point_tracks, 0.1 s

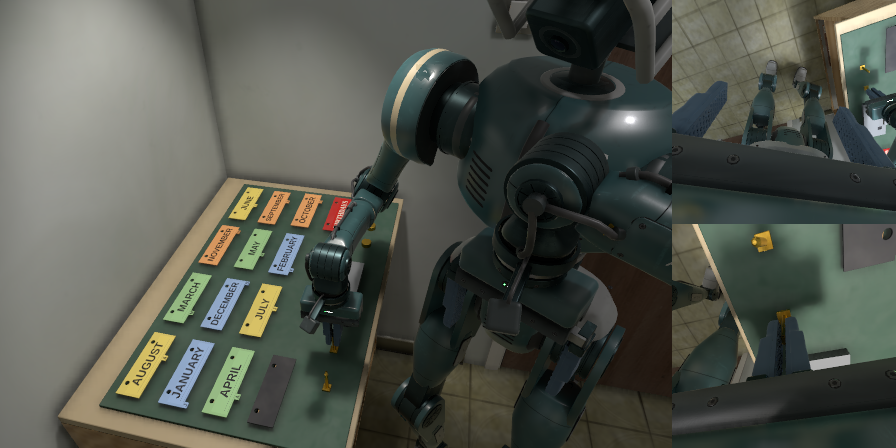R -5 228 971, 2 78 63, -97 -12 19, 6. L 173 128 509, 2 77 64, -71 -44 55, 110. Base. Camera 862, -2 -77 -64
0: (330.5, 296.0, 0.895)
1: (338.6, 338.1, 0.968)
2: (326.1, 336.0, 0.973)
10: (527.6, 262.2, 0.432)
11: (448.3, 311.4, 0.544)
12: (560.4, 383.1, 0.473)
base: (0.000, 0.000, 0.000)

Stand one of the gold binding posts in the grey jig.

0: (329.7, 276.0, 0.915)
1: (336.3, 318.5, 0.989)
2: (326.7, 316.9, 0.993)
10: (527.6, 261.8, 0.433)
11: (448.3, 311.0, 0.545)
12: (560.4, 382.7, 0.473)
